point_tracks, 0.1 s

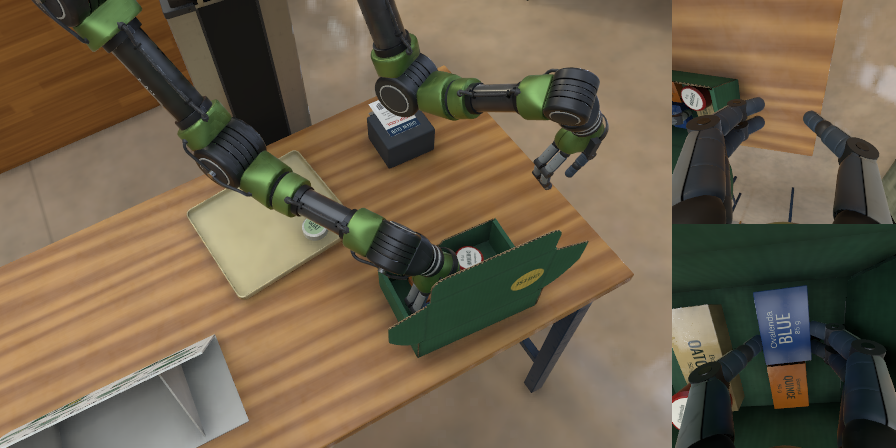R 203 165 1198, 19 68 71, -91 38 -13, 46, tips 0 -29 145, 12 33 147, -12 34 146. L 433 -95 1194, -6 58 81, 92 -28 27, 42, tips 0 31 146, 12 -29 147, -12 -29 147. Base. Camera 1141, -10 -53 -84
0: (434.6, 268.4, 1.113)
1: (454.1, 300.4, 1.202)
2: (424.0, 314.0, 1.194)
3: (0.000, -0.029, 0.145)
4: (0.012, 0.033, 0.147)
5: (-0.012, 0.034, 0.146)
10: (580.9, 130.6, 1.097)
11: (570.2, 169.9, 1.203)
12: (543.8, 178.3, 1.185)
13: (0.000, 0.031, 0.146)
14: (0.012, -0.029, 0.147)
15: (-0.012, -0.029, 0.147)
base: (0.000, 0.000, 0.000)

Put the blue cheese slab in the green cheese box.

0: (434.9, 264.3, 1.100)
1: (455.3, 296.7, 1.189)
2: (423.4, 311.0, 1.180)
3: (0.000, -0.031, 0.145)
4: (0.012, 0.035, 0.147)
5: (-0.012, 0.036, 0.146)
10: (580.7, 130.5, 1.097)
11: (570.0, 169.8, 1.202)
12: (543.8, 178.2, 1.185)
14: (0.012, -0.029, 0.146)
